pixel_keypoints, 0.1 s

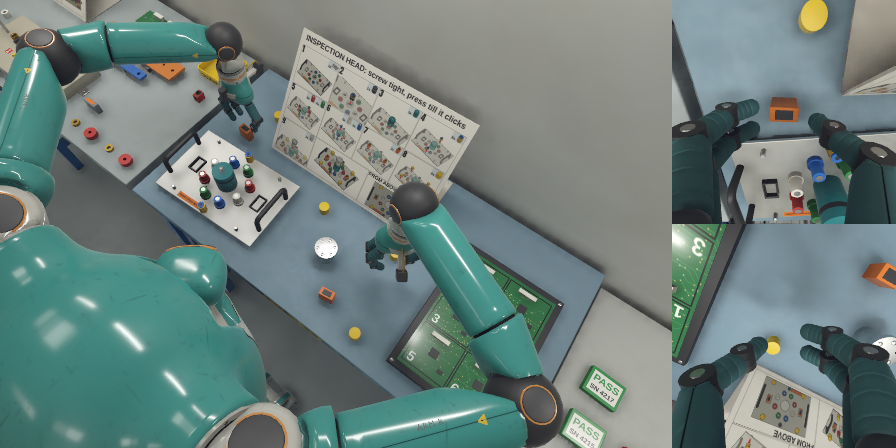R 113 72 849, -2 43 90, -100 -2 -1, 30, tips 0 -24 145, 12 23 147, -12 23 147. L -224 -255 1042, -2 43 90, 74 61 -27, 46, tips 0 32 145, 12 -31 146, -12 -31 146. Base. Camera 897, 2 -43 -90

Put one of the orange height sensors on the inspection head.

R564516501565553500544552500t500500500i500500500m500500500 L399293502419358501398333503t500500500i500500500m500500500 B500500500
